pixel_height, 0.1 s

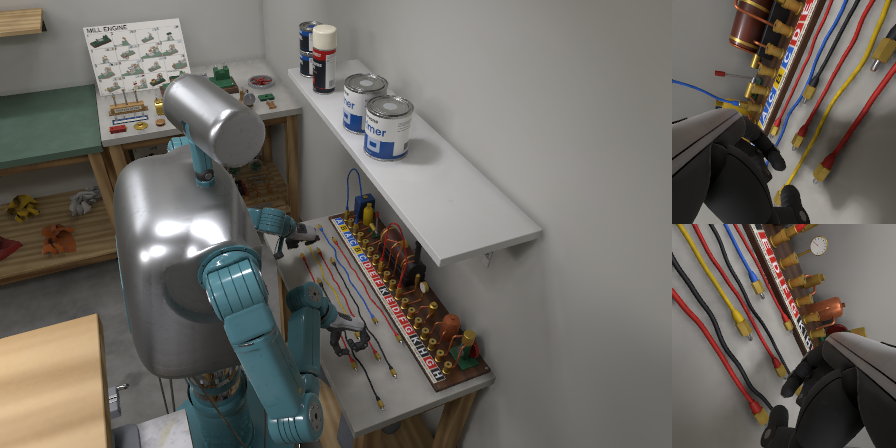R 74 1094 769, 15 91 -39, 94 0 35, 4, tips 18 33 106, 18 61 108, 6 43 74. L -80 1093 1175, -16 90 40, -93 0 -36, 9, tips 17 -29 106, 18 -64 107, 7 -43 74. Base. Camera 1131, 2 65 76, 100 -3 0

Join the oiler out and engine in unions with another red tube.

R351353037500500500499t500501500i500500500m500500500 L300244037500500500499t501500500i500500500m500500500 B500481501
